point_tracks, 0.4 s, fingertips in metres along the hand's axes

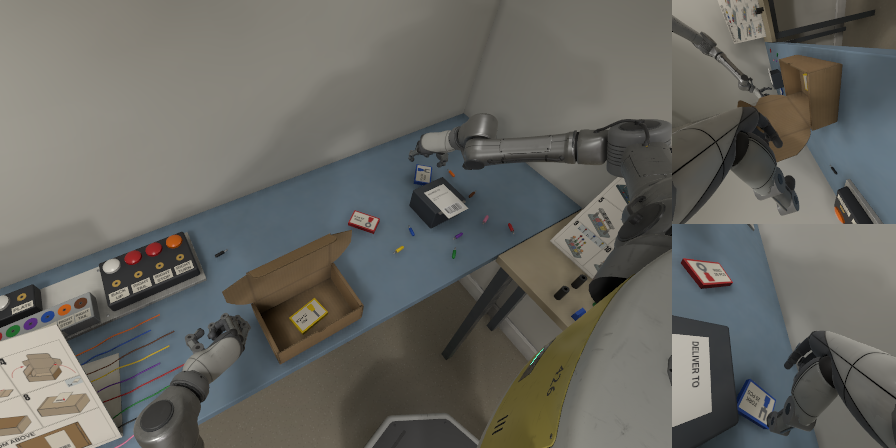R 287 -198 1216, 4 31 95, -96 -27 13, 47, tips 12 7 133, 16 95 135, 7 47 80, -10 44 71. L -253 212 798, -43 -41 81, -89 35 -29, 30, tips 14 -19 122, 17 -82 124, 6 -47 81, -11 -43 71. Base. Camera 927, 2 -61 -79
0: (432.3, 141.9, 1.102)
1: (435.1, 163.7, 1.211)
2: (414.4, 158.5, 1.220)
3 thumb: (0.012, 0.007, 0.133)
4 index: (0.016, 0.095, 0.135)
5 middle: (0.007, 0.047, 0.080)
6 ring: (-0.010, 0.044, 0.071)
10: (225.8, 364.2, 0.702)
11: (202.6, 329.0, 0.791)
12: (226.0, 318.7, 0.806)
13 thumb: (0.014, -0.019, 0.122)
14 index: (0.017, -0.082, 0.124)
15 middle: (0.006, -0.047, 0.081)
16 ring: (-0.011, -0.043, 0.071)
base: (0.000, 0.000, 0.000)

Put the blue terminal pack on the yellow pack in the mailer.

0: (431.2, 150.2, 1.151)
1: (434.5, 167.8, 1.263)
2: (414.4, 163.7, 1.271)
3 thumb: (0.011, 0.008, 0.133)
10: (225.7, 364.1, 0.702)
11: (202.7, 328.9, 0.791)
12: (226.0, 318.6, 0.806)
13 thumb: (0.015, -0.019, 0.122)
16 ring: (-0.011, -0.043, 0.070)
